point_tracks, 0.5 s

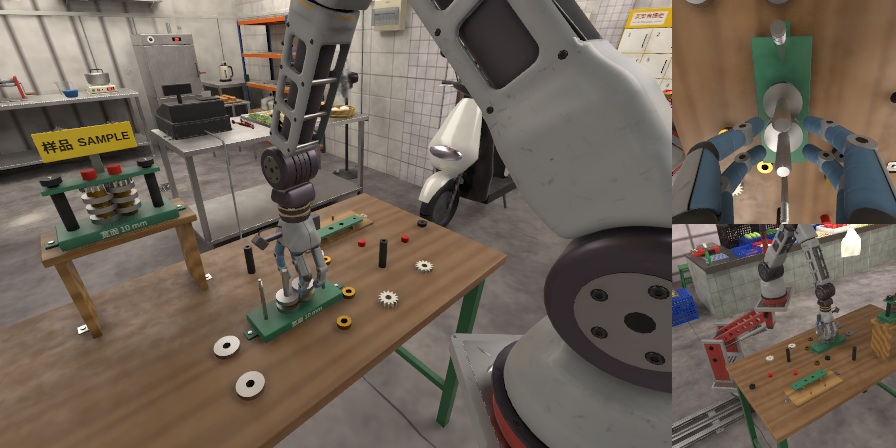R -73 115 698, 3 87 49, -64 -36 68, 42, tips 19 -29 146, 18 29 146, -18 29 147, -18 -30 147. Base. Camera 516, -2 -87 -49
0: (295.5, 228.2, 0.640)
1: (308.9, 284.2, 0.677)
2: (292.3, 270.3, 0.720)
3: (0.019, -0.029, 0.146)
4: (0.018, 0.029, 0.146)
5: (-0.018, 0.029, 0.147)
6: (-0.018, -0.030, 0.147)
base: (0.000, 0.000, 0.000)

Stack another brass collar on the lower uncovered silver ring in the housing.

0: (303.9, 195.9, 0.593)
1: (319.9, 256.7, 0.635)
2: (297.0, 245.8, 0.670)
3: (0.018, -0.030, 0.146)
6: (-0.018, -0.029, 0.147)
